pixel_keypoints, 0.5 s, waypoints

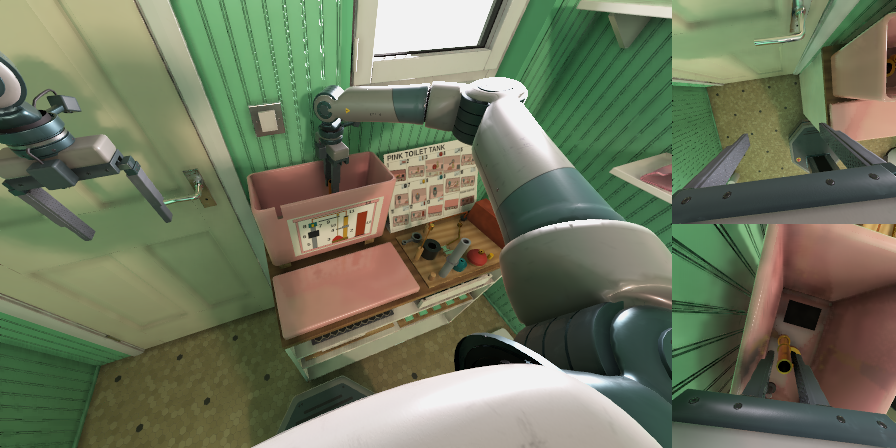R -13 -126 751, 0 66 75, 45 66 -59, 36. L -417 -1 448, 0 67 74, 94 -25 23, 128. Base. Head -20 48. Camera 1469, 0 -67 -75

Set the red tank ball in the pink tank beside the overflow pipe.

R497336355494391378502405372 L241423500 B500500500
